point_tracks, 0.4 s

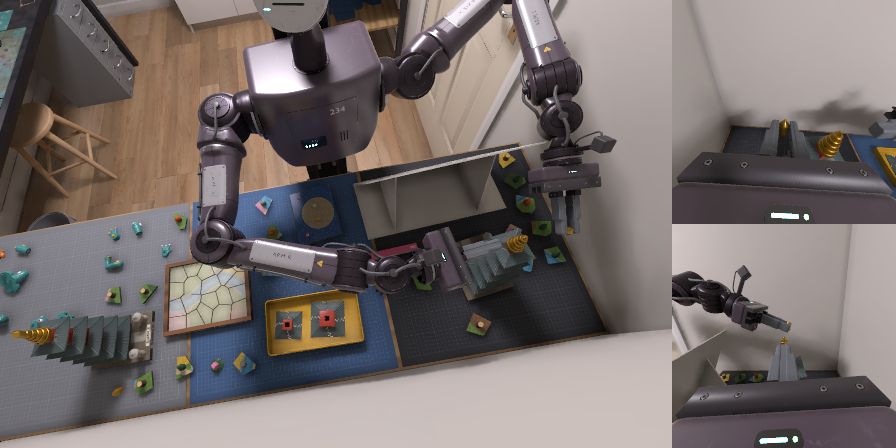R 305 43 622, 96 -27 3, 26 88 -39, 0. L 454 7 629, 10 99 3, -99 10 -3, 14. Base. Camera 897, -8 -38 -92
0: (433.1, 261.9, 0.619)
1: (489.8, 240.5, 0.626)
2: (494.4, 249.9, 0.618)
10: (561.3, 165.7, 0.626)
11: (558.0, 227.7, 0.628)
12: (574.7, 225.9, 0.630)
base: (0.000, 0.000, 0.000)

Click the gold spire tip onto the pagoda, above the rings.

0: (433.2, 262.0, 0.619)
1: (489.8, 240.5, 0.626)
2: (494.5, 249.9, 0.618)
10: (561.1, 163.2, 0.626)
11: (546.6, 222.9, 0.624)
12: (557.3, 224.6, 0.622)
